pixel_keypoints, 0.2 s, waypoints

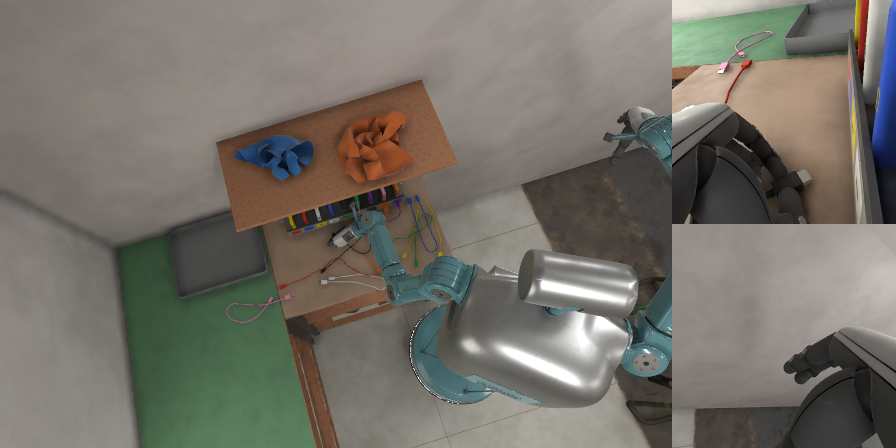R 685 -204 1067, 9 33 94, 39 -88 27, 96, tips 15 -12 123, 21 106 124, 4 106 125. L -4 48 1745, -30 -2 95, 66 -73 19, 3, tips 18 -34 106, 18 -60 107, 7 -43 65. Base. Camera 1653, -9 -33 -94

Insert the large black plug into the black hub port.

R808331500775403500785344500 L508518494499513494497517495t500498499i500503499m500499498 B500500500
